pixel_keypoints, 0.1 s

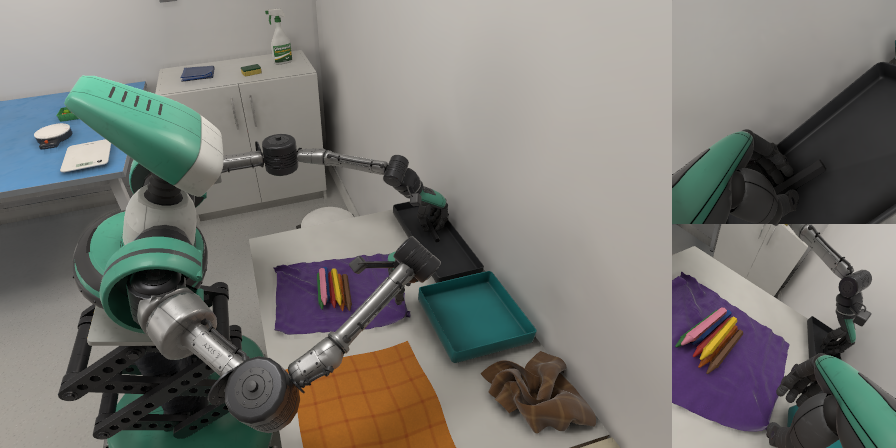R 134 147 939, 5 78 63, 0 -63 78, 32, tips 15 23 124, 21 70 125, 4 70 125, -12 71 121, -28 73 109. L 270 8 1217, 6 78 62, -98 17 -11, 16, tips 15 -33 124, 21 -64 126, 4 -63 126, -13 -62 122, -27 -64 110. Base. Camera 802, -5 -78 -63

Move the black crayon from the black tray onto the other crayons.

R563538501562614498558584504t500500500i500499499m500500500r500500500l500500500 L597452503586506502600502504t500501500i500493501m500499501r500500500l500500500 B500500500
